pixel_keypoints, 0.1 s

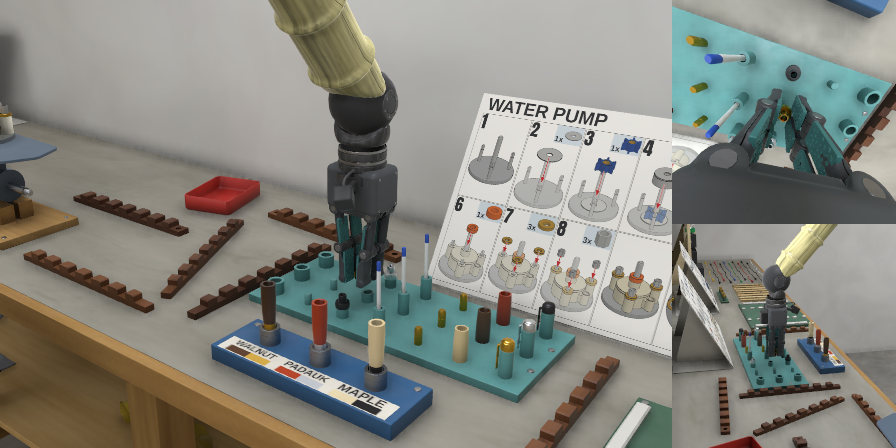R 35 59 1055, 0 93 37, -79 -22 57, 16. Base. Camera 509, 0 -93 -37

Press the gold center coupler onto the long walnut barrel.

R509425472515556477503550469
